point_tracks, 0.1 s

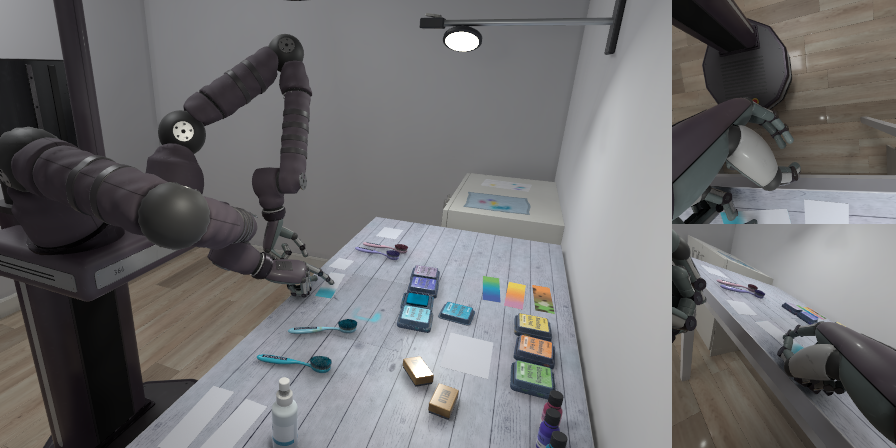R -87 189 1144, 26 77 58, 94 -34 3, 0, tips 35 89 105, 30 125 137, 6 32 67, -9 29 61, -22 31 56. L -110 101 1280, 68 65 33, 72 -68 -15, 30, tips 15 -19 139, 23 -65 141, 6 -65 140, -9 -32 70, -22 -31 63. Camera 541, 2 -94 -34
0: (286.4, 262.6, 1.074)
1: (297.9, 297.1, 1.143)
2: (305.1, 294.4, 1.144)
3: (0.035, 0.089, 0.105)
4: (0.030, 0.125, 0.137)
5: (0.006, 0.032, 0.067)
6: (-0.009, 0.029, 0.061)
7: (-0.022, 0.031, 0.056)
10: (267.3, 231.1, 1.241)
11: (303.5, 252.1, 1.277)
12: (291.3, 263.6, 1.284)
13: (0.015, -0.019, 0.139)
14: (0.023, -0.065, 0.141)
15: (0.006, -0.065, 0.140)
16: (-0.009, -0.032, 0.070)
17: (-0.022, -0.031, 0.063)

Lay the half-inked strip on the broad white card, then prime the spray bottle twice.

0: (284.4, 264.7, 1.068)
1: (293.3, 298.7, 1.140)
2: (300.4, 295.6, 1.144)
3: (0.034, 0.089, 0.105)
4: (0.029, 0.115, 0.141)
5: (0.006, 0.031, 0.067)
7: (-0.022, 0.030, 0.056)
10: (267.3, 231.1, 1.241)
11: (303.6, 252.1, 1.277)
12: (291.4, 263.5, 1.284)
15: (0.006, -0.064, 0.141)
16: (-0.009, -0.032, 0.071)
